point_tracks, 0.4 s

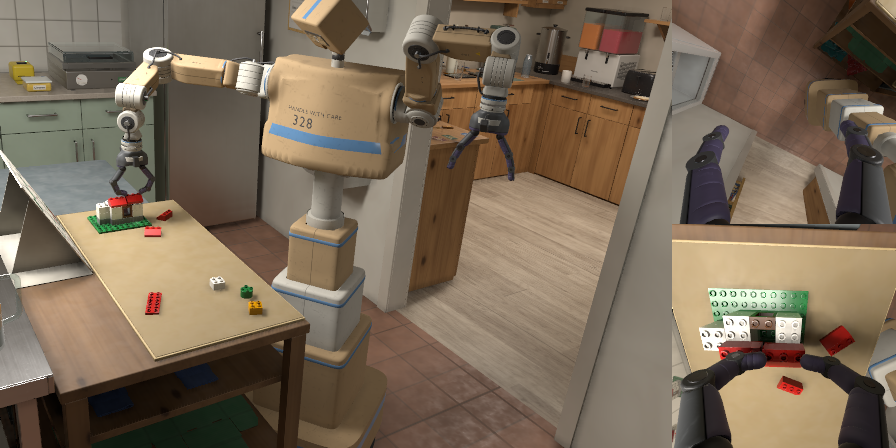R -625 -89 1973, -9 92 38, 82 -14 55, 35, tips 0 -26 130, 0 25 130. L 355 -134 1566, -9 92 39, -93 -22 30, 126, tips 0 75 146, 0 -74 147. Base. Camera 831, 9 -92 -38
0: (131.3, 156.8, 1.927)
1: (123.4, 195.2, 1.958)
2: (141.1, 193.1, 1.988)
3: (0.000, -0.026, 0.130)
4: (0.000, 0.025, 0.130)
10: (489.0, 120.3, 1.520)
11: (450.7, 162.8, 1.588)
12: (510.3, 174.2, 1.544)
13: (0.000, 0.075, 0.146)
14: (0.000, -0.074, 0.147)
base: (0.000, 0.000, 0.000)

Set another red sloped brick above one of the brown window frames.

0: (130.4, 156.7, 1.925)
1: (125.1, 194.8, 1.960)
2: (137.8, 193.3, 1.981)
3: (0.000, -0.018, 0.127)
4: (0.000, 0.012, 0.125)
10: (488.7, 120.4, 1.519)
11: (450.4, 162.9, 1.587)
12: (510.0, 174.2, 1.543)
